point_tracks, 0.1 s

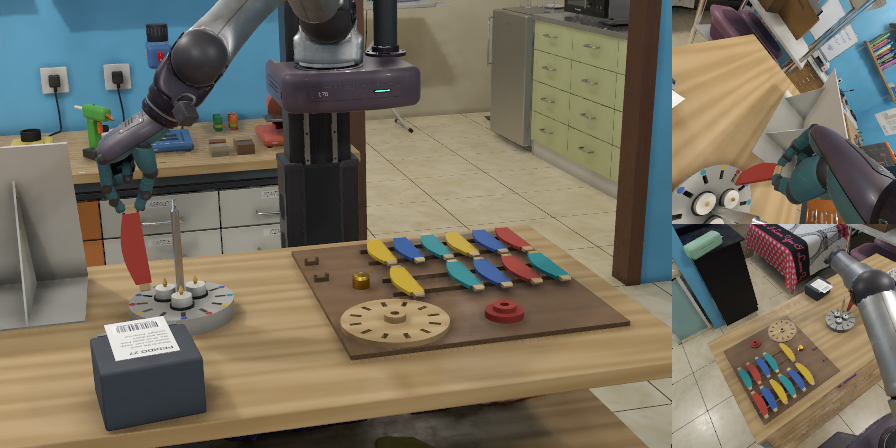R -298 -30 1367, -2 87 50, -98 8 -18, 5, tips 15 32 124, 16 59 126, 6 45 64, -10 42 58, -22 42 53. Base. Camera 561, -3 -95 -30
0: (119.8, 125.1, 1.307)
1: (136.3, 201.2, 1.369)
2: (118.9, 202.6, 1.364)
3: (0.015, 0.032, 0.124)
4: (0.016, 0.059, 0.126)
5: (0.006, 0.045, 0.064)
6: (-0.010, 0.042, 0.058)
7: (-0.022, 0.042, 0.053)
base: (0.000, 0.000, 0.000)

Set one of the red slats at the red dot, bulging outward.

0: (132.2, 135.3, 1.312)
1: (138.9, 210.7, 1.374)
2: (124.7, 210.7, 1.370)
3: (0.016, 0.039, 0.122)
4: (0.017, 0.052, 0.124)
5: (0.006, 0.044, 0.065)
7: (-0.021, 0.042, 0.052)
